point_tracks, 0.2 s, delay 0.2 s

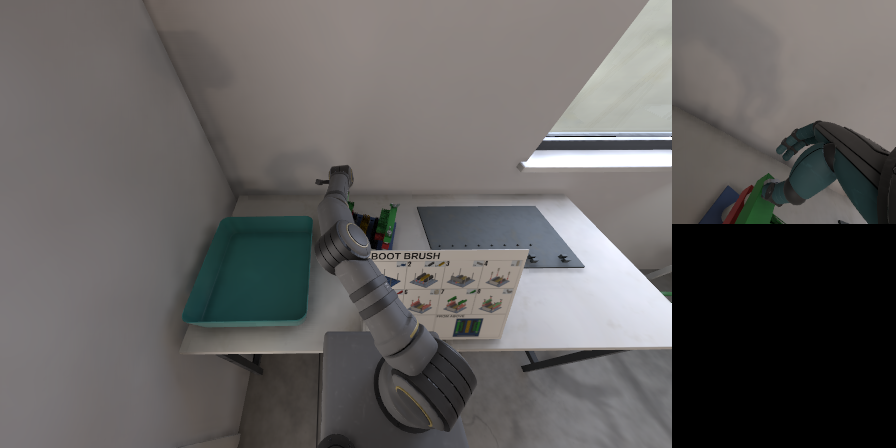R 28 -138 900, -3 52 86, 29 -81 50, 39, tips 10 12 105, 20 64 105, 6 64 105. Base. Head 0 50. Camera 748, 0 -64 -77
0: (344.0, 166.7, 0.797)
1: (339.9, 194.1, 0.885)
2: (344.0, 183.2, 0.915)
3: (0.010, 0.012, 0.105)
4: (0.020, 0.064, 0.105)
5: (0.006, 0.064, 0.105)
base: (0.000, 0.000, 0.000)
head: (0.000, 0.871)

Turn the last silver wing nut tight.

0: (346.2, 162.6, 0.814)
1: (342.8, 188.7, 0.905)
2: (345.3, 180.2, 0.929)
3: (0.016, 0.015, 0.105)
5: (0.006, 0.065, 0.105)
